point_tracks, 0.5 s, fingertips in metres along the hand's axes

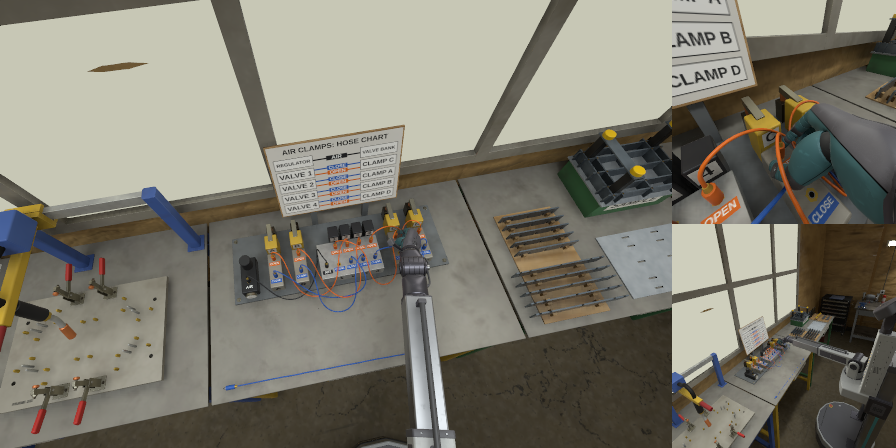R 218 46 1210, -41 -1 91, 70 -65 31, 8, tips 16 28 122, 15 66 122, 6 36 87, -9 31 78, -18 32 70. Base. Camera 1165, -2 -47 -88
0: (415.4, 237.1, 1.101)
1: (392.2, 237.9, 1.206)
2: (397.0, 233.0, 1.215)
3 thumb: (0.016, 0.028, 0.122)
4 index: (0.015, 0.066, 0.122)
5 middle: (0.006, 0.036, 0.087)
6 ring: (-0.009, 0.031, 0.078)
7 little: (-0.018, 0.032, 0.070)
base: (0.000, 0.000, 0.000)

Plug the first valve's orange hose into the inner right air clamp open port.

0: (428.6, 235.5, 1.054)
1: (404.6, 238.4, 1.161)
2: (408.1, 233.8, 1.168)
3 thumb: (0.015, 0.030, 0.122)
4 index: (0.016, 0.065, 0.123)
5 middle: (0.006, 0.037, 0.087)
6 ring: (-0.009, 0.031, 0.077)
7 little: (-0.018, 0.032, 0.071)
